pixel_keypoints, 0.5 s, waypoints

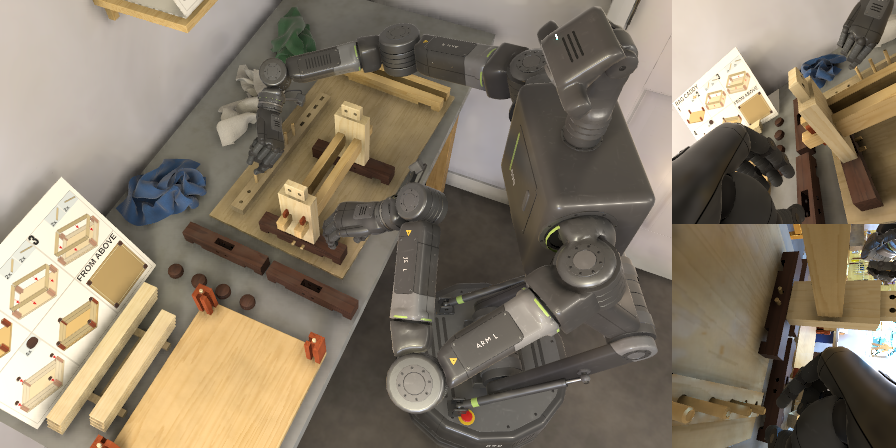R -200 -145 1465, -61 70 38, 51 71 -49, 9, tips 15 30 124, 15 64 126, 6 44 74, -10 40 66, -22 39 59. L 25 22 1225, -16 51 85, 96 29 1, 26, tips 15 -27 125, 21 -68 126, 4 -67 125, -12 -68 121, -27 -70 109. Base. Camera 1223, -3 -55 -83

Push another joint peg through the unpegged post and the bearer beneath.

R446358502415406504422421501t500500500i500500499m500500500r500500500l500500500 L522468500521519500500510500t500500500m500500500r500501500l499500500 B500500500
